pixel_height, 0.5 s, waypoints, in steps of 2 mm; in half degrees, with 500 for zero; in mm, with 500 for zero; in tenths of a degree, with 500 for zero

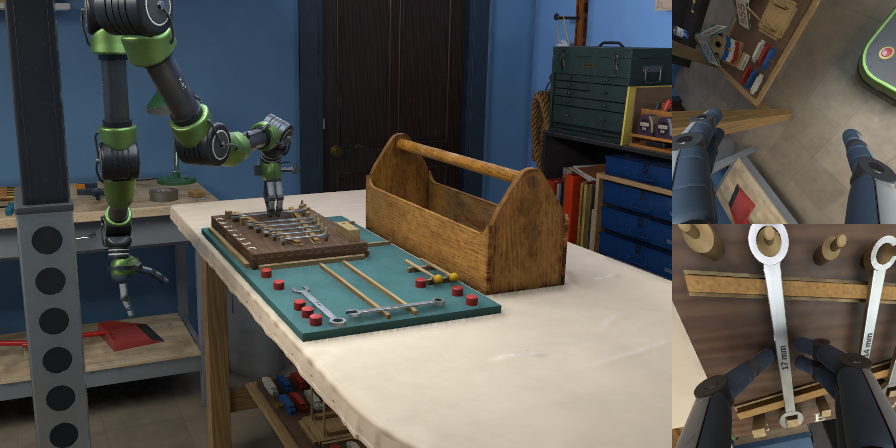R -181 496 2224, 3 99 -10, 35 -10 -93, 21, tips 0 -20 145, 12 19 147, -12 19 147. L -573 783 2322, 49 84 22, -52 49 -70, 126, tips 0 75 145, 12 -74 147, -12 -74 147. Base. Camera 1528, 0 23 97, 100 0 0

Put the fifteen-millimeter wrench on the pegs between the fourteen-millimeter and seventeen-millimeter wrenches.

R275201532500500499501t500499500i500500500m500501500 L146295372500500500500 B500500500
